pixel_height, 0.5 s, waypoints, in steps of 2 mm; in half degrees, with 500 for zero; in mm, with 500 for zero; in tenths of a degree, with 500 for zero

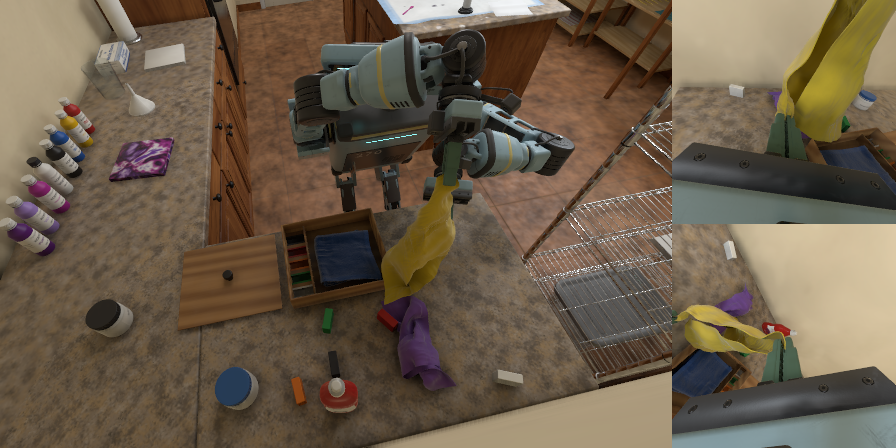R 177 428 389, -14 61 -78, -1 -79 -61, 2. L 231 658 442, -17 31 -94, -98 1 18, 2. Base. Camera 1763, -4 82 57, 100 5 0

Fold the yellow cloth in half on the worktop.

R452182662506491479498 L464221561509517497499
